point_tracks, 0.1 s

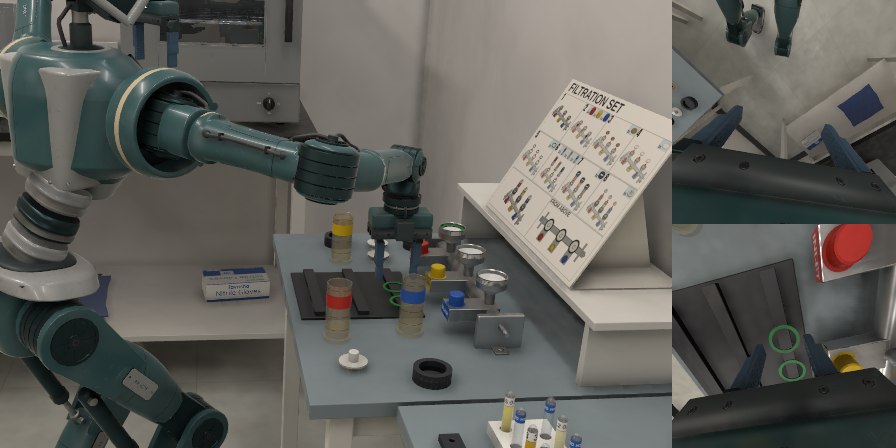R 111 89 1523, -5 94 33, 99 0 16, 54. L -389 -358 1771, -5 94 33, -72 -27 64, 110. Base. Camera 1391, 5 -94 -33
0: (400.0, 209.7, 1.483)
1: (375.6, 271.3, 1.517)
2: (414.4, 270.9, 1.529)
10: (153.3, -0.9, 1.731)
11: (137.4, 52.7, 1.813)
12: (172.5, 60.9, 1.729)
base: (0.000, 0.000, 0.000)

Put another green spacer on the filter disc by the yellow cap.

0: (399.5, 217.8, 1.488)
1: (375.1, 279.1, 1.522)
2: (413.8, 278.6, 1.534)
10: (153.4, -0.8, 1.731)
11: (137.5, 52.7, 1.813)
12: (172.6, 60.9, 1.729)
